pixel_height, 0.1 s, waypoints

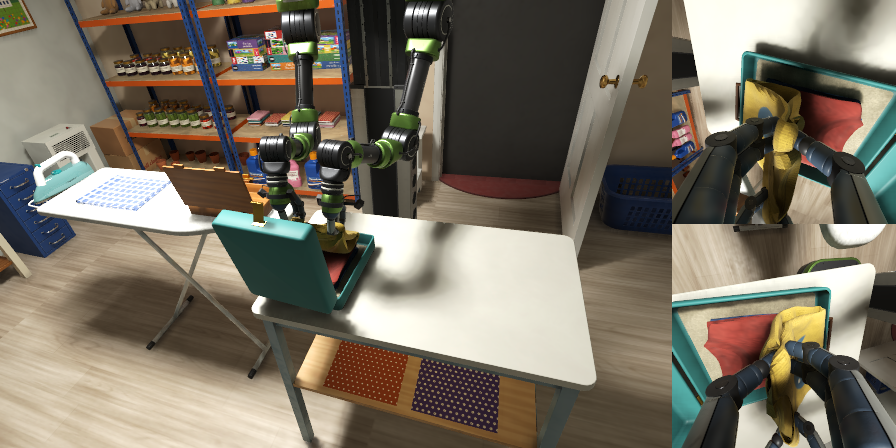R -201 685 984, 21 96 18, 38 -25 89, 2, tips 0 -10 146, 12 9 146, -12 8 147. L -79 685 932, -2 96 28, -28 26 -92, 3, tips 0 10 144, 12 -11 146, -12 -10 147. Base. Camera 846, -7 58 81, 99 12 0

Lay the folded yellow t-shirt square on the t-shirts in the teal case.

R295226149497500501498t500519491i500488495m500484493 L335233149497500501497t500486494i500511495m500514494 B500500500
